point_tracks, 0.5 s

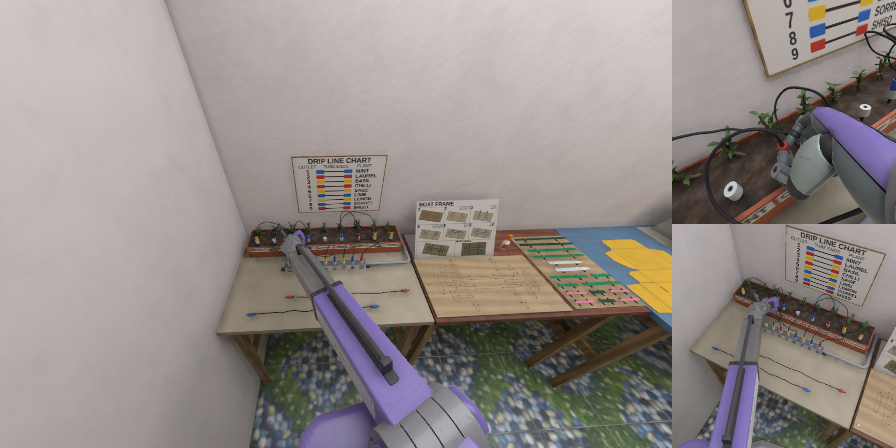R -235 72 1137, -60 21 77, 66 -42 62, 0, tips 19 40 103, 19 62 104, 7 32 70, -8 29 64, -17 31 56. Base. Camera 893, 0 -76 -64
0: (299.9, 233.2, 1.044)
1: (287.1, 238.2, 1.131)
2: (290.2, 236.4, 1.143)
3: (0.019, 0.040, 0.103)
4: (0.019, 0.062, 0.104)
5: (0.007, 0.032, 0.070)
6: (-0.008, 0.029, 0.064)
7: (-0.017, 0.031, 0.056)
base: (0.000, 0.000, 0.000)

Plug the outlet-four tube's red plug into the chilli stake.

0: (300.1, 235.0, 1.053)
1: (287.3, 239.9, 1.140)
2: (290.5, 238.0, 1.153)
3: (0.021, 0.062, 0.085)
4: (0.022, 0.044, 0.092)
5: (0.007, 0.032, 0.069)
6: (-0.009, 0.029, 0.063)
7: (-0.016, 0.031, 0.056)
